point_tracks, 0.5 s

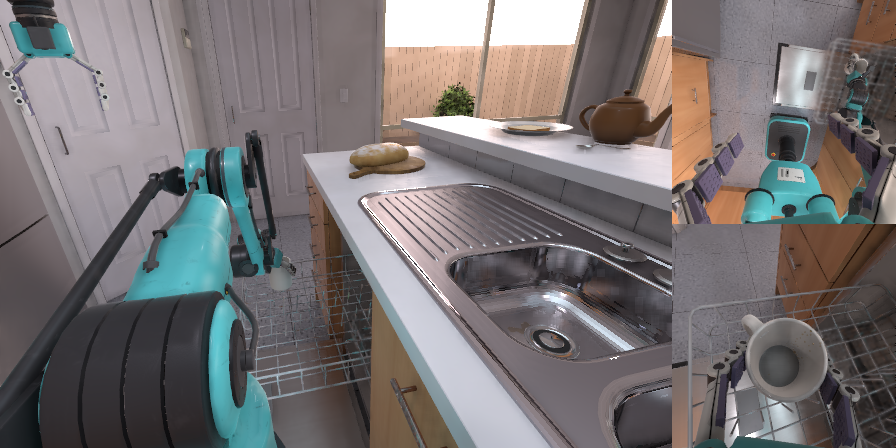R -192 163 1135, 17 44 88, 97 6 -21, 76. L -562 -234 687, 3 91 40, 85 -24 48, 116. Camera 1240, -3 -91 -40
0: (268.0, 257.9, 1.029)
1: (267.2, 268.5, 1.145)
2: (292.9, 271.1, 1.125)
10: (46.5, 47.7, 0.639)
11: (106.9, 109.5, 0.720)
12: (27.1, 114.7, 0.655)

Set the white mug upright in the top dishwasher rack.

0: (269.6, 271.0, 1.048)
1: (269.9, 280.2, 1.163)
2: (292.7, 282.6, 1.145)
10: (55.9, 75.0, 0.658)
11: (113.6, 132.3, 0.739)
12: (36.8, 139.5, 0.674)
